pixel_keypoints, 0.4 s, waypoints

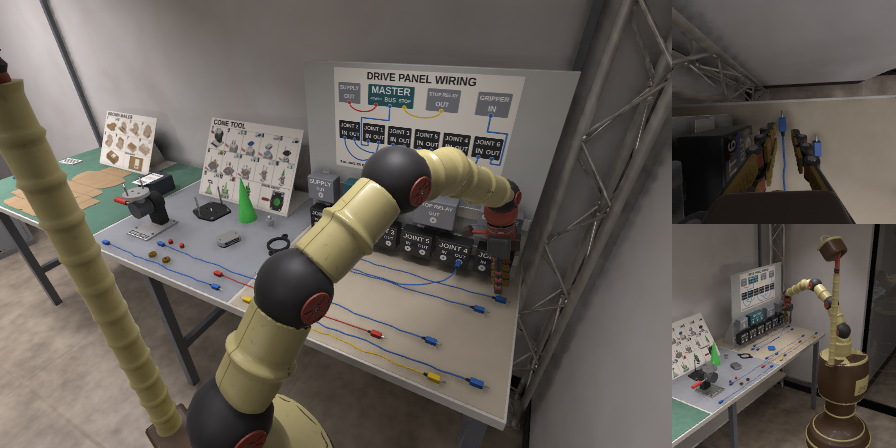R 456 167 963, 21 85 48, -46 52 -72, 24. Base. Camera 736, -3 -84 -54

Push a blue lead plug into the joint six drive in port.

R658553528659595526657610527
